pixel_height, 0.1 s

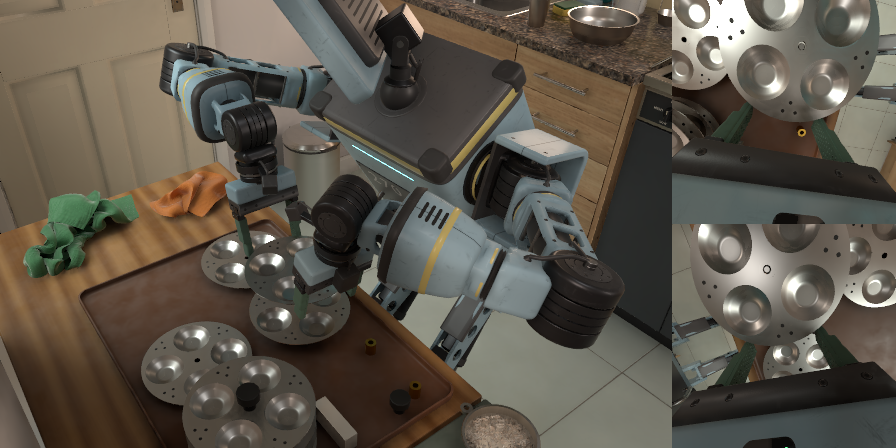R -112 677 881, 14 97 -20, -84 1 -55, 83. L -17 679 733, -13 97 21, 83 -1 55, 83. Base. Camera 796, 0 59 81, 100 0 0

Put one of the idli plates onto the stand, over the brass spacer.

R273243113499500500499 L324298111501501500499 B500500500
